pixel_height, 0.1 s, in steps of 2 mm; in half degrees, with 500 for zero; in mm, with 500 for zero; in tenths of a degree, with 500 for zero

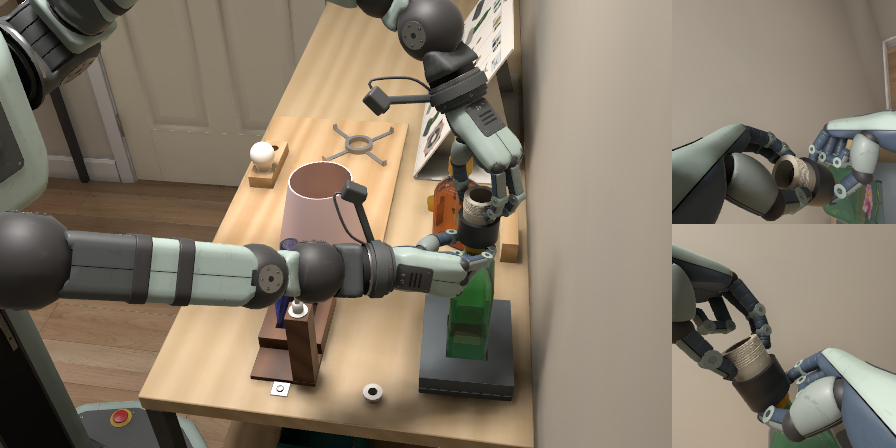R 136 558 624, 66 20 72, 74 1 -67, 14, tips 14 21 104, 14 58 105, 5 38 53, -8 36 46. L 138 498 626, 0 100 0, -66 0 75, 30, tips 13 -18 104, 20 -59 105, 4 -61 105, -8 -34 49. Base. Camera 1545, -3 64 77, 100 5 0

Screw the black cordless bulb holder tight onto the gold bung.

R473243493500500500486t504539479i506461477m500500500r500500500 L479202523500550499486t500485497i499507499m501508498r500499499 B500500500
